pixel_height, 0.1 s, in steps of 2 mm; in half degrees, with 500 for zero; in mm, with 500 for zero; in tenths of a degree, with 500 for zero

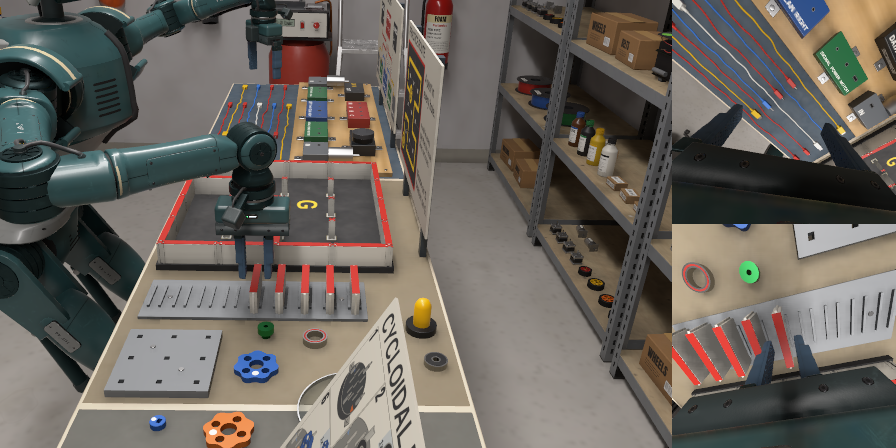R -115 537 908, 0 100 0, -100 0 -1, 29. L -177 410 1724, 0 100 0, 59 0 -81, 110. Base. Camera 1448, 1 45 90, 100 -3 0

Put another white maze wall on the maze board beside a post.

R255277447 L264068519
